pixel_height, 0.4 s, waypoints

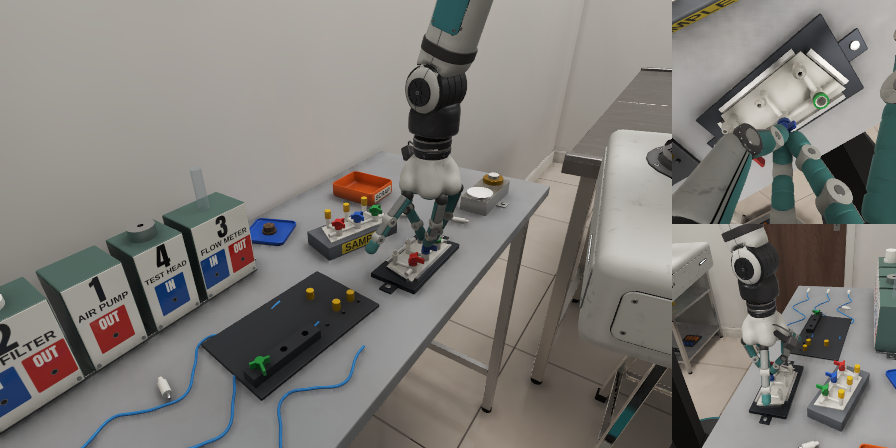R 141 386 643, 0 100 0, 76 0 -66, 2, tips 0 -7 147, 113 -37 129, 7 7 151, -7 7 151, -113 -37 129. Camera 452, -2 49 87, 100 5 0

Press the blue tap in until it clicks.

R425238056500500500499t500513493i493502506m488486492r512486492l506502506
